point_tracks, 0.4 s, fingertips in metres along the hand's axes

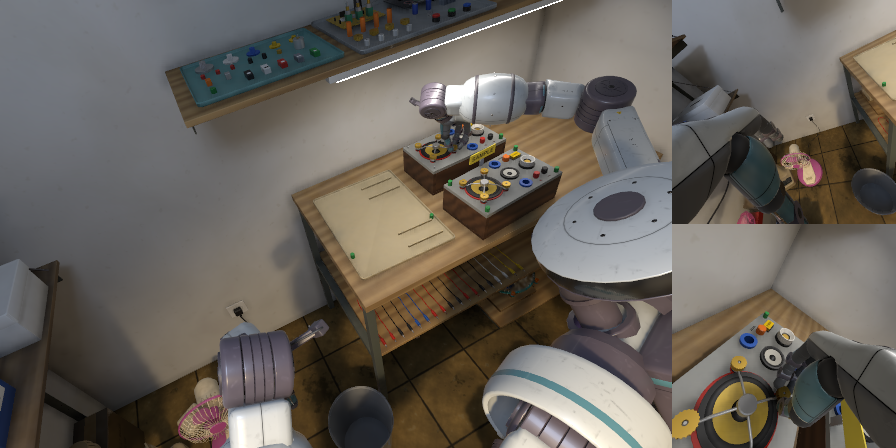R 419 -281 1357, 15 71 69, 86 -44 26, 11, tips 16 43 152, 35 72 154, 9 76 154. L -128 271 696, 16 71 69, 69 42 -59, 119, tips 21 14 152, 30 -130 154, 6 -130 154. Base. Camera 944, -16 -71 -69
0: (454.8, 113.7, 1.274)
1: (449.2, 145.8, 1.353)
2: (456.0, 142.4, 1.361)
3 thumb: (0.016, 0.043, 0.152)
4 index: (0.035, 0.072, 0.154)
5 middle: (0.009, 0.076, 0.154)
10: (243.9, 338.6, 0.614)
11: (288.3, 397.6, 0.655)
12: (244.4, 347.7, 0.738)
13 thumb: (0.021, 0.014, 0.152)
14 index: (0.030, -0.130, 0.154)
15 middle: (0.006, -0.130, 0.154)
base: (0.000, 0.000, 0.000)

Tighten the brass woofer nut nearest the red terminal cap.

0: (455.2, 113.5, 1.272)
1: (449.5, 145.9, 1.351)
2: (456.7, 142.3, 1.359)
3 thumb: (0.016, 0.042, 0.152)
4 index: (0.035, 0.073, 0.154)
5 middle: (0.009, 0.077, 0.154)
10: (244.1, 338.9, 0.613)
11: (288.5, 397.9, 0.655)
12: (244.4, 347.9, 0.737)
